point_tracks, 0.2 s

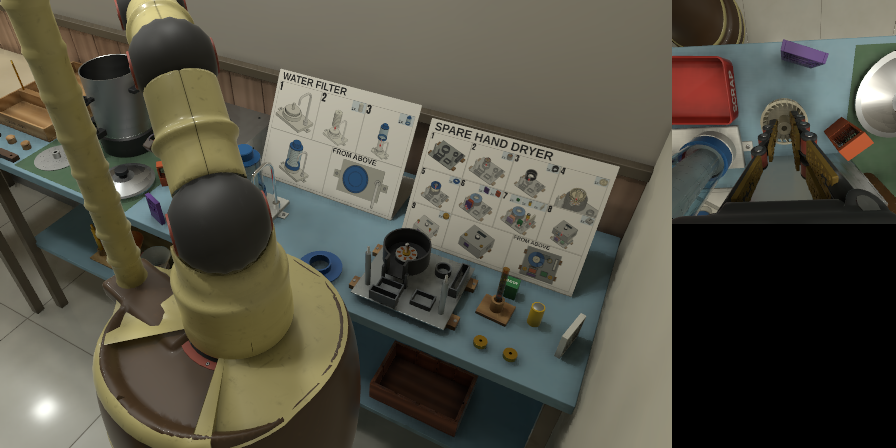R -395 -111 1487, 2 74 67, -87 -32 38, 19. Base. Camera 969, -2 -74 -67
0: (177.2, 144.0, 1.406)
1: (192.2, 183.7, 1.480)
2: (180.9, 179.3, 1.494)
base: (0.000, 0.000, 0.000)

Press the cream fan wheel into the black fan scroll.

0: (173.1, 127.2, 1.373)
1: (187.3, 168.1, 1.449)
2: (178.6, 164.9, 1.460)
